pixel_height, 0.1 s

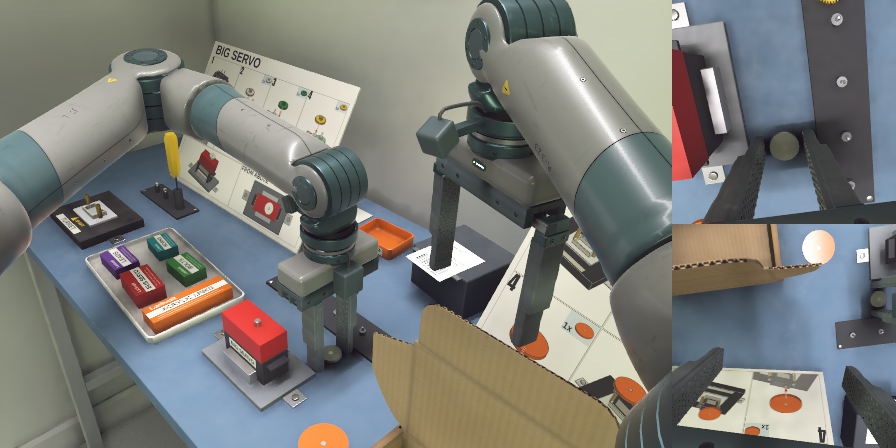R 150 383 493, 0 100 0, -45 0 90, 128. L -8 569 601, 0 100 0, 74 0 67, 41. Base. Camera 583, 0 52 85, 100 0 0

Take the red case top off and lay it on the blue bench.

R479291199 L329342029500500500500 B500500500
